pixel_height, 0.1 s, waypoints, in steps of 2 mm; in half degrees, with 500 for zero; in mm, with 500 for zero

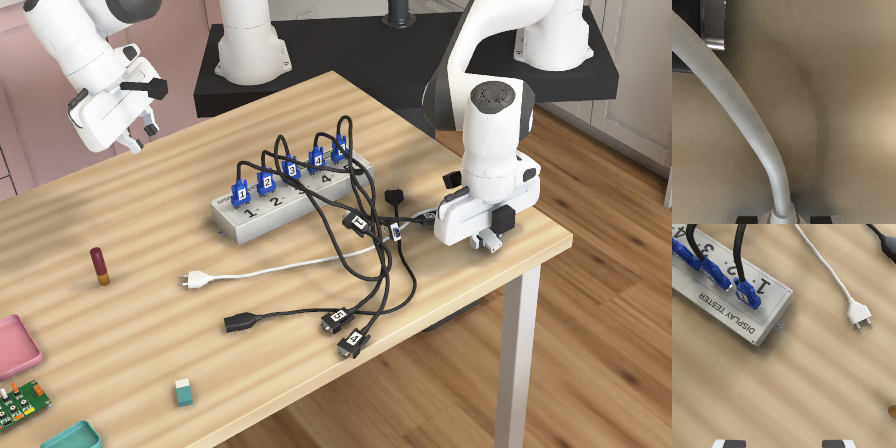R -383 855 1327, 45 88 -16, -36 1 -93, 39. L 194 1035 1235, 0 100 0, 85 0 53, 27. Camera 1852, -4 63 78, 100 6 0

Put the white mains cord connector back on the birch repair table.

R142135498500500500500 L485235408500499500523
